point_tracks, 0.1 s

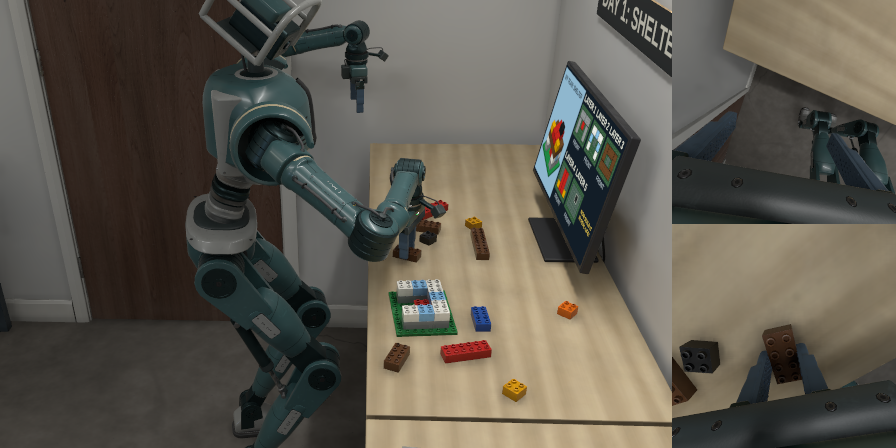R 174 64 1812, 2 88 47, -45 42 -79, 31. L 63 -368 2235, 2 88 48, 13 47 -87, 110. Base. Camera 934, -1 -88 -47
0: (407.5, 205.1, 1.756)
1: (409.9, 244.4, 1.832)
2: (402.1, 253.7, 1.792)
10: (355.8, 61.8, 2.178)
11: (359.3, 108.1, 2.178)
12: (352.7, 94.1, 2.291)
base: (0.000, 0.000, 0.000)

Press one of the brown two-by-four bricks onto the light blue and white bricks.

0: (407.6, 202.1, 1.751)
1: (407.7, 244.4, 1.815)
2: (404.6, 248.0, 1.799)
10: (355.8, 61.9, 2.178)
11: (359.3, 108.1, 2.178)
12: (352.7, 94.1, 2.291)
